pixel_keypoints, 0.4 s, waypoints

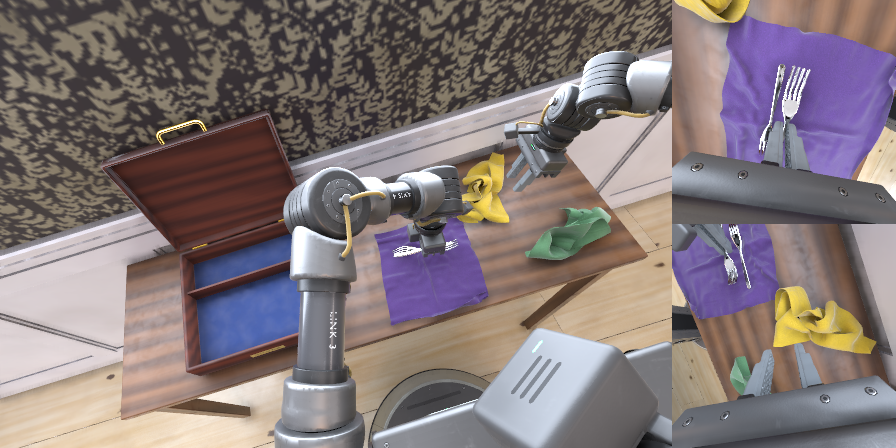R 419 -102 847, -12 55 83, -12 -84 54, 30. L 221 60 901, 14 49 86, 12 85 -51, 5. Base. Camera 883, -15 -49 -86

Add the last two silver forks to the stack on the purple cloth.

R709377500 L591505524588545524587535519
